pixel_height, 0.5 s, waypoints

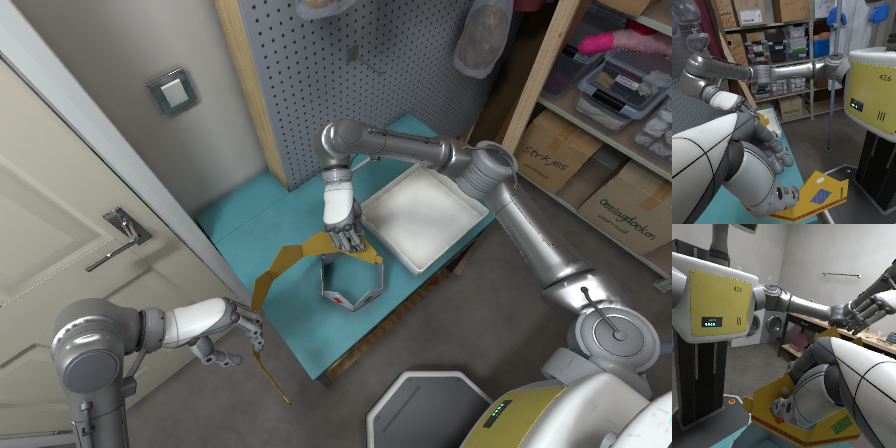R 31 691 325, 34 87 -35, -28 -27 -92, 0, tips 17 43 134, 25 56 135, 7 54 135, -12 51 131. L -177 611 88, 37 88 -30, -74 8 -67, 24, tips 15 -30 134, 25 -71 135, 7 -70 135, -11 -71 132. Camera 926, -3 88 48, 100 3 0

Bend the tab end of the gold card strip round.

R359243235501497500500t497519492i498489496m499496498r500497498 L250354305499505500500t500500500m500501500
